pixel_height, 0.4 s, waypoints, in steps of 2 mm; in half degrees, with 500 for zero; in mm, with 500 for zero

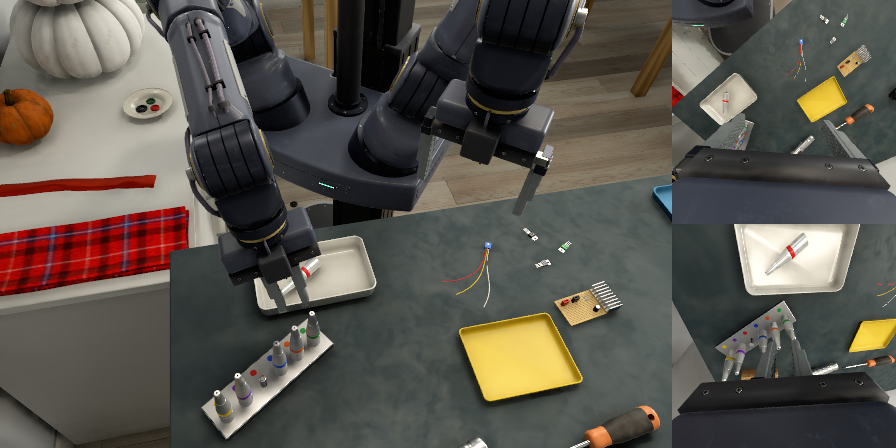R -55 589 354, 22 96 -16, 94 -17 30, 20. L 166 447 424, 0 100 0, 88 0 -47, 110. Camera 1573, 1 78 63, 100 -1 0

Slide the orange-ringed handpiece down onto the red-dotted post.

R290308492471479502500 L470184563500500500500
